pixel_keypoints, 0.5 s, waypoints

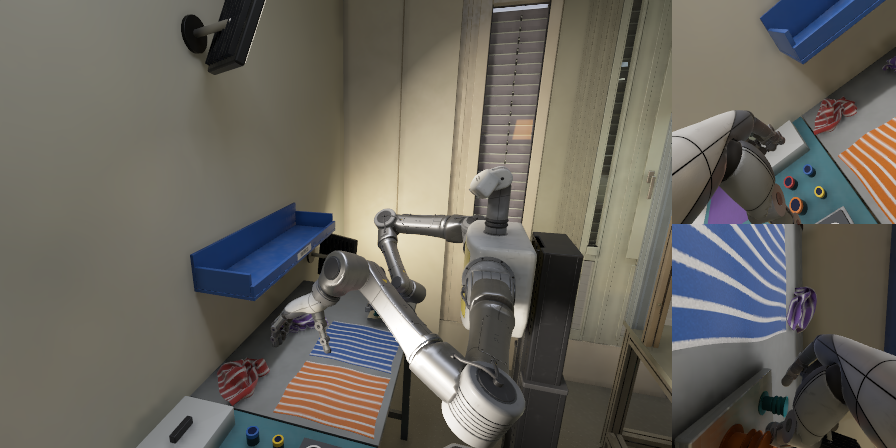R 169 365 1584, -10 45 89, -99 1 -11, 32, tips 13 17 134, 16 83 135, 6 47 80, -11 44 71. L -76 282 894, 1 96 28, 95 8 -32, 104, tips 9 10 133, 25 -112 135, 7 -113 135, -11 -113 131. Base. Camera 831, -1 -96 -28

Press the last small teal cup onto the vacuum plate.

R543610491544621492530622491t499496500i500500500m500500500r500500500 L466606500492680500445667500 B500500500
